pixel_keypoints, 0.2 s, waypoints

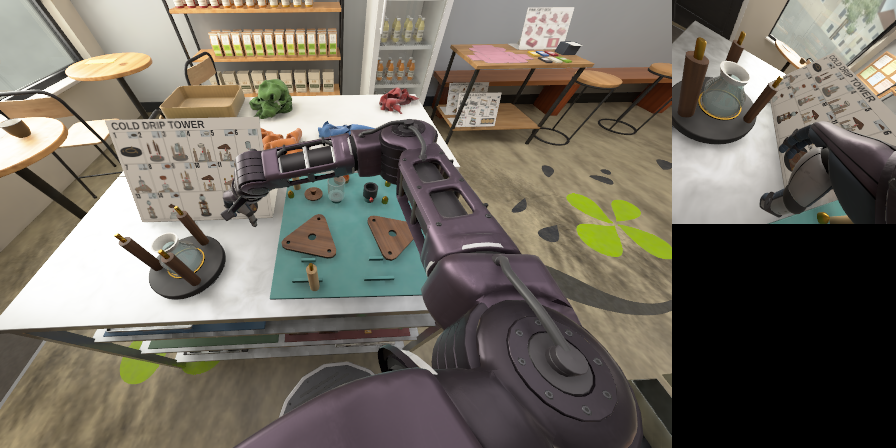R -231 -17 566, 0 62 78, -82 -45 35, 53, tips 12 7 104, 20 72 105, 5 73 105, -9 33 55, -17 33 50. Base. Head -28 52. Camera 1391, 0 -62 -78

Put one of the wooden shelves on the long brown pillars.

R416441563439502549419481555t500499500i500500500m500499500r500500500l500500500 B500500500
